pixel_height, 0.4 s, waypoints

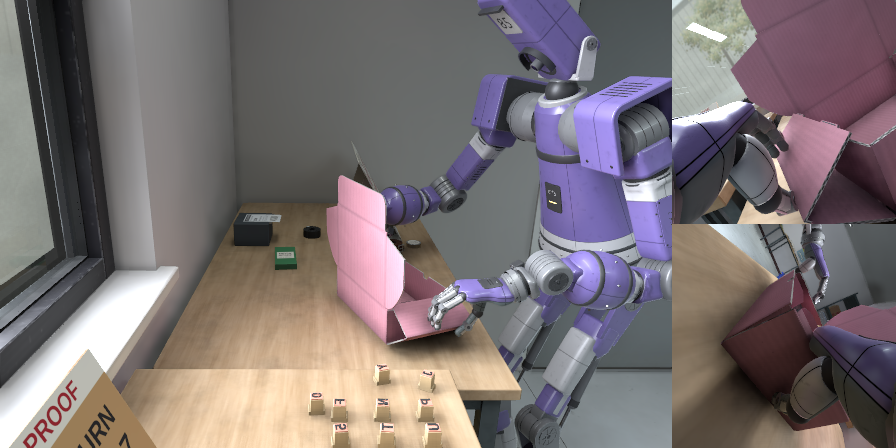R 89 545 1201, -36 85 -39, 40 -24 -89, 9, tips 16 38 122, 22 61 125, 4 63 126, -12 65 121. L 232 505 918, -50 87 2, 85 49 17, 51, tips 12 -13 124, 20 -79 125, 4 -78 125, -13 -79 122. Base. Camera 569, 1 31 95, 100 -2 0

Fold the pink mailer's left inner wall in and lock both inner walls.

R365283018501502502491t502526488i498483493m500486495r500495499 L434298100481536497487t504489500i500505499m500502500 B500500500
